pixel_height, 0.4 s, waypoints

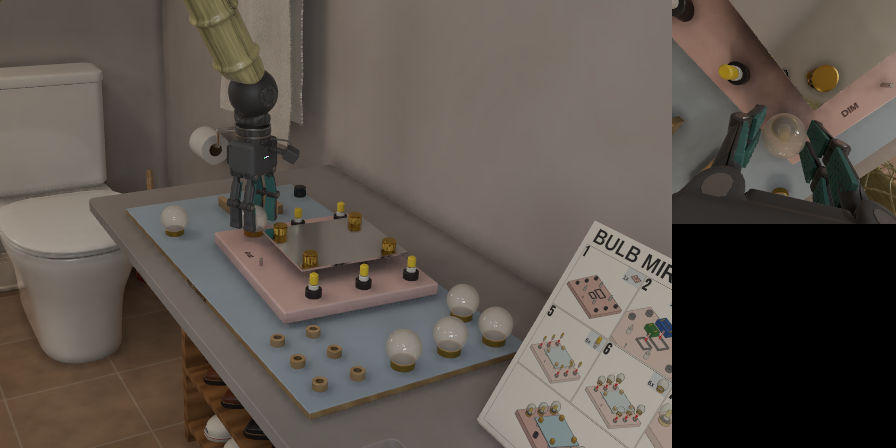R -130 579 1445, 1 100 0, -50 0 -87, 55. Camera 652, 1 38 93, 100 -4 0

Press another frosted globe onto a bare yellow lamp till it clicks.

R252211080500499500510
